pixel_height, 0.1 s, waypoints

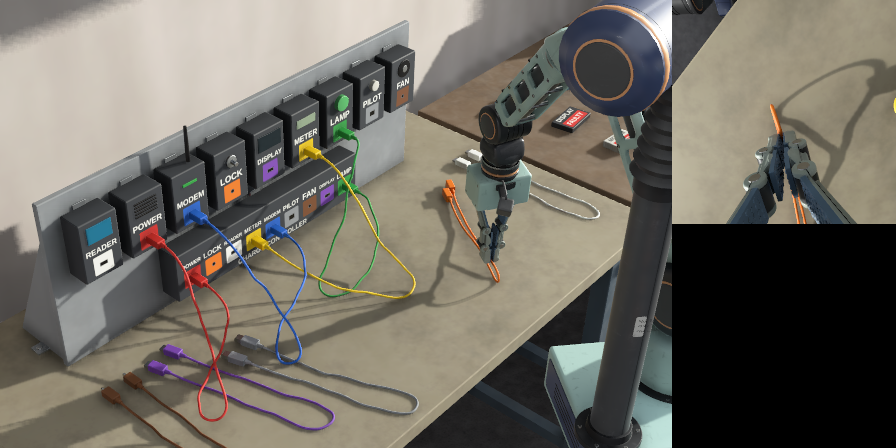R 272 1154 1532, 0 100 8, -96 2 -28, 3. Base. Camera 1209, 0 58 81, 100 0 0

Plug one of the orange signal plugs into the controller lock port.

R489269035499499500497
